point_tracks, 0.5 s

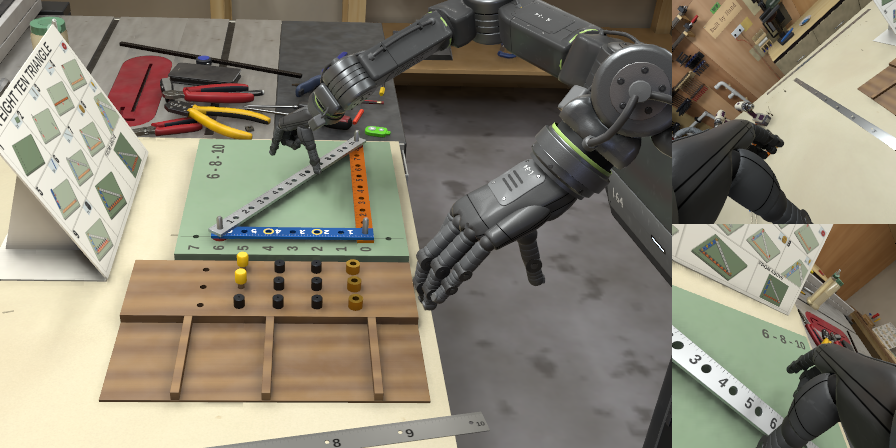R -74 -115 1547, -6 83 56, -81 -36 45, 61, tips 12 -11 103, 13 89 104, 5 37 64, -8 34 55, -18 33 50. L 123 47 737, -3 84 54, 98 -7 16, 81, tips 13 10 103, 18 -89 104, 3 -90 105, -11 -90 102, -24 -88 86. Base. Camera 829, 3 -84 -54
0: (295.6, 97.3, 1.480)
1: (311.6, 166.1, 1.529)
2: (275.7, 151.1, 1.565)
3: (0.012, -0.011, 0.103)
4: (0.013, 0.089, 0.104)
5: (0.005, 0.037, 0.064)
6: (-0.008, 0.034, 0.055)
7: (-0.018, 0.033, 0.050)
10: (498.5, 154.1, 0.672)
11: (535.8, 274.1, 0.745)
12: (422.4, 283.6, 0.729)
13: (0.013, 0.010, 0.103)
14: (0.018, -0.089, 0.104)
15: (0.003, -0.090, 0.105)
16: (-0.011, -0.090, 0.102)
17: (-0.024, -0.088, 0.086)
base: (0.000, 0.000, 0.000)

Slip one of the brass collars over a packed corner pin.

0: (306.0, 105.7, 1.440)
1: (316.4, 172.2, 1.498)
2: (290.7, 164.5, 1.515)
3: (0.013, 0.013, 0.104)
4: (0.013, 0.069, 0.105)
5: (0.005, 0.037, 0.063)
6: (-0.008, 0.034, 0.056)
7: (-0.017, 0.033, 0.049)
10: (498.9, 154.1, 0.672)
11: (536.0, 274.1, 0.745)
12: (422.6, 283.5, 0.729)
